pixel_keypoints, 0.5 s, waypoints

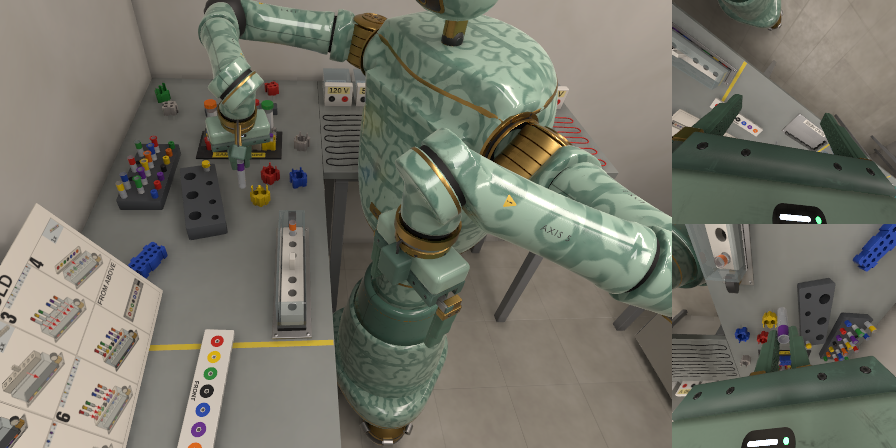R -200 -129 924, -15 50 85, -93 23 -30, 15. L 89 100 577, -6 70 71, 50 64 -59, 110. Base. Camera 805, 5 -70 -72

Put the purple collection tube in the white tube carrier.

R448397460456453462442453470 L585520498599671499540560499 B500500500
